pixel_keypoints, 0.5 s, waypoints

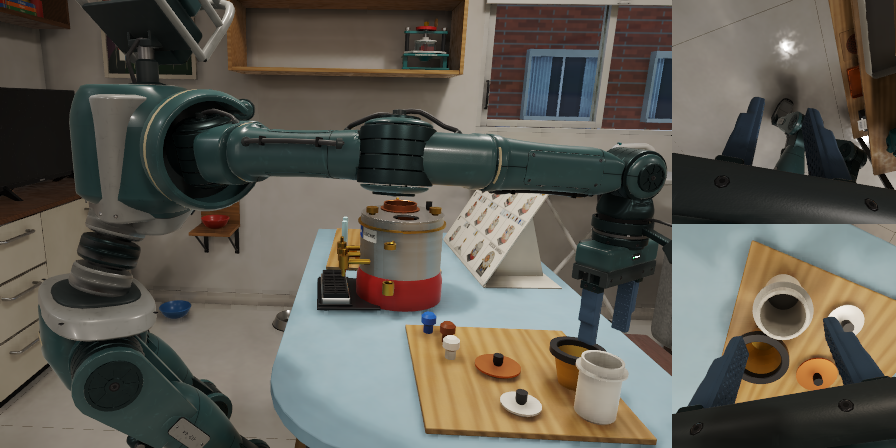R 361 139 671, -2 97 24, -86 11 -51, 66. L -267 -124 1479, -2 97 24, 83 15 -54, 34. Base. Camera 428, 2 -97 -24

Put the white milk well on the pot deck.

R778575511782688510745711511 L408375500 B500500500
